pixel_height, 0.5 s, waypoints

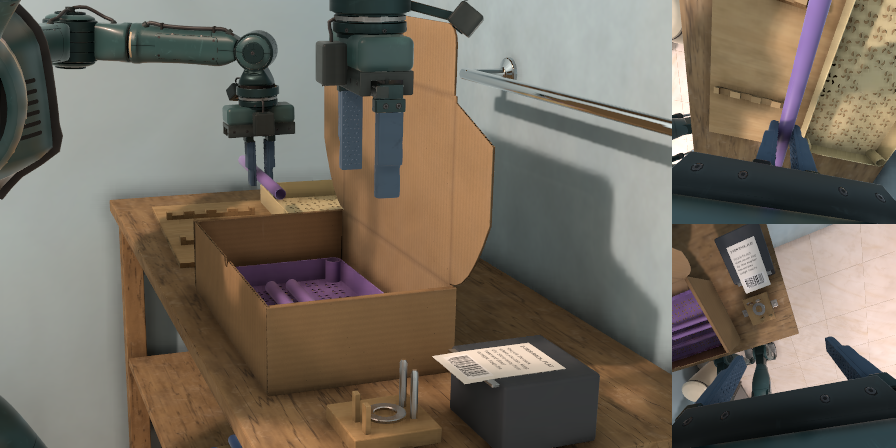R 29 196 930, 0 100 0, 24 0 -97, 110. L -123 377 1723, 2 100 1, 95 -2 30, 17. Base. Camera 493, 0 26 97, 100 0 0

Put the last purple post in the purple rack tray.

R367168297 L294192133499499501483 B500500500
